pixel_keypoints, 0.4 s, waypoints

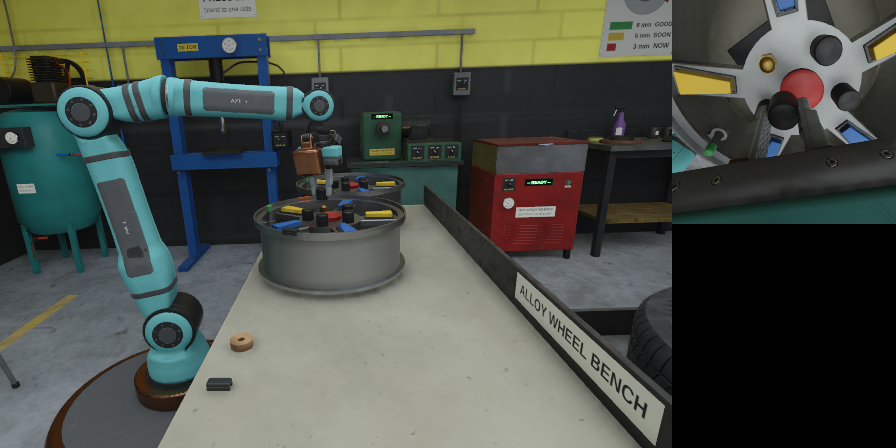R -39 -91 1084, 3 96 28, 95 6 -31, 30. Base. Camera 435, -3 -96 -28

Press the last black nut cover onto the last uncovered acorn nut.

R485392542483455537489456546 B500500500
